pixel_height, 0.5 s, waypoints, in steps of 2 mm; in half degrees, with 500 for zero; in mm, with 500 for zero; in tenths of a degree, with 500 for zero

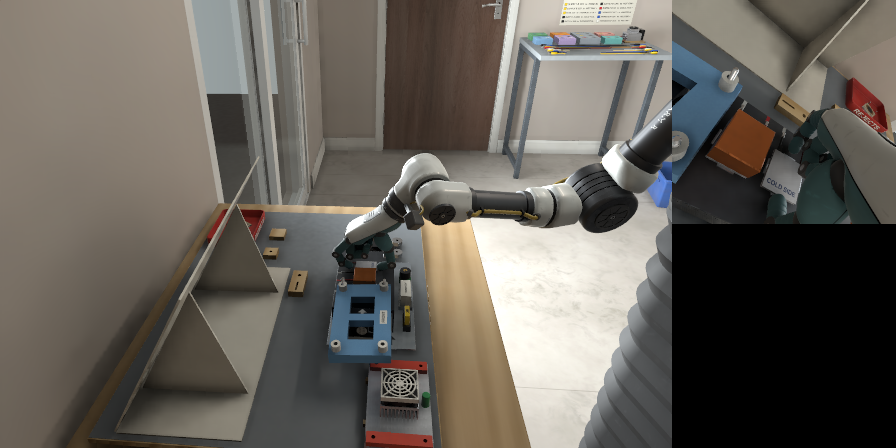R 43 577 773, 0 100 0, -99 0 13, 29, tips 16 17 107, 16 77 108, 6 44 70, -10 40 62, -22 39 55. Base. Camera 1466, -1 52 85, 100 2 0

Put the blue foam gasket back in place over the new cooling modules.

R364255462500499500500t500500500i500500500m500500504r500500503l501500503 B500500500
